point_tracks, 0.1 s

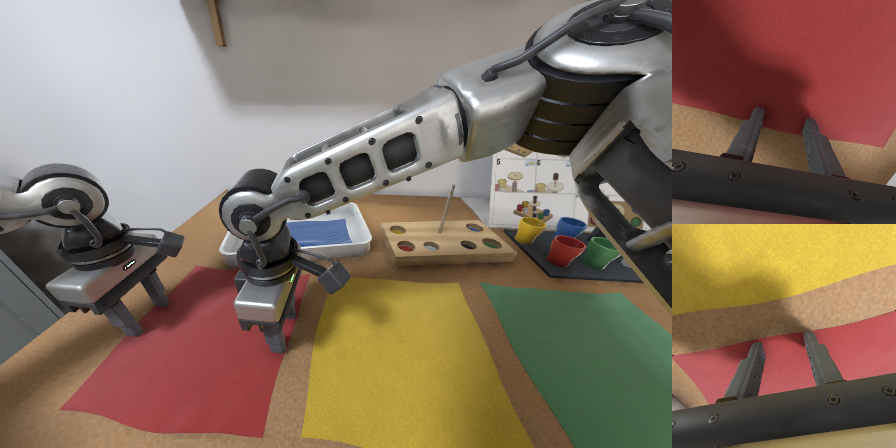R -80 157 341, 0 85 53, -11 52 -85, 44. L -306 145 362, -1 85 52, -10 52 -85, 44. Base. Head -7 31. Camera 326, 0 -85 -52
0: (270.8, 267.5, 0.278)
1: (288.5, 308.5, 0.368)
2: (275.6, 347.3, 0.314)
10: (107.1, 254.8, 0.300)
11: (128.6, 330.9, 0.335)
12: (161.1, 296.7, 0.390)
base: (0.000, 0.000, 0.000)
head: (-0.121, 0.549)

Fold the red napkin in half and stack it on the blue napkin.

0: (271.0, 268.1, 0.279)
1: (288.6, 308.9, 0.369)
2: (275.7, 347.7, 0.314)
10: (108.4, 256.4, 0.301)
11: (129.6, 332.0, 0.337)
12: (161.8, 297.9, 0.391)
